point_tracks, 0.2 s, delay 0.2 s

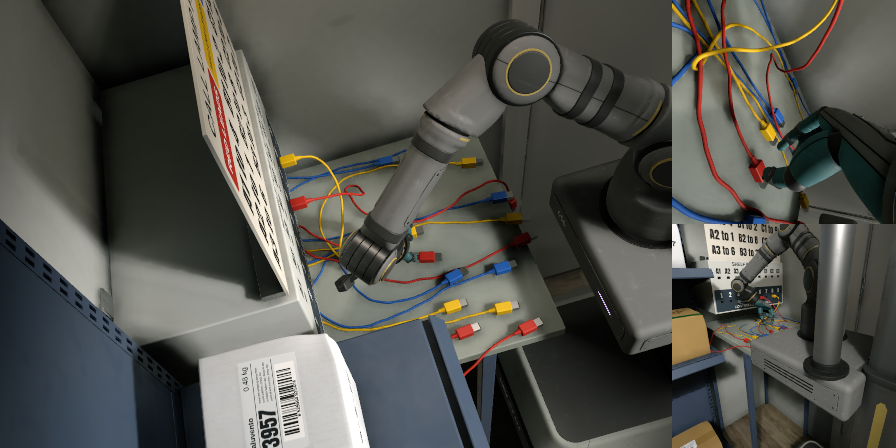R 123 37 1137, 53 42 74, -8 -84 53, 15, tips 12 20 104, 13 59 106, 6 36 62. Base. Camera 1883, -17 -52 -84
0: (374.1, 214.4, 1.048)
1: (410.7, 254.5, 1.128)
2: (407.8, 236.5, 1.147)
3: (0.012, 0.020, 0.104)
4: (0.013, 0.059, 0.106)
5: (0.006, 0.036, 0.062)
base: (0.000, 0.000, 0.000)

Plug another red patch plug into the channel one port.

0: (379.2, 217.8, 1.059)
1: (415.0, 257.4, 1.139)
2: (412.0, 239.4, 1.157)
4: (0.013, 0.058, 0.106)
